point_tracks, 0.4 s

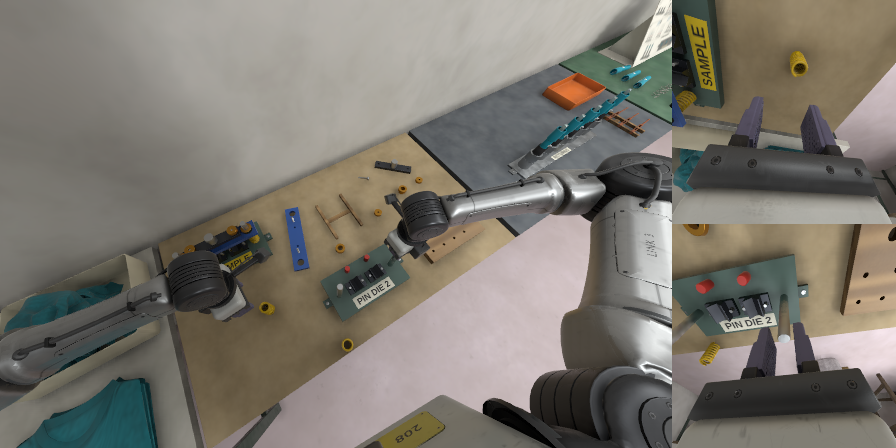R 168 65 582, 0 46 89, 85 -46 24, 24. L -223 171 513, 0 46 89, 58 72 -37, 49. Base. Head -24 62. Camera 700, 0 -46 -89
0: (413.9, 227.5, 0.476)
1: (392.7, 252.2, 0.577)
2: (406.1, 243.8, 0.587)
10: (212.7, 286.7, 0.407)
11: (244.2, 310.7, 0.500)
12: (231.7, 285.2, 0.526)
base: (0.000, 0.000, 0.000)
head: (-0.421, 1.090)

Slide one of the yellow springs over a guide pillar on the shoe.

0: (416.8, 200.2, 0.444)
1: (395.0, 232.5, 0.544)
2: (406.7, 221.6, 0.558)
10: (241.8, 295.7, 0.459)
11: (270.1, 311.5, 0.557)
12: (249.0, 296.7, 0.574)
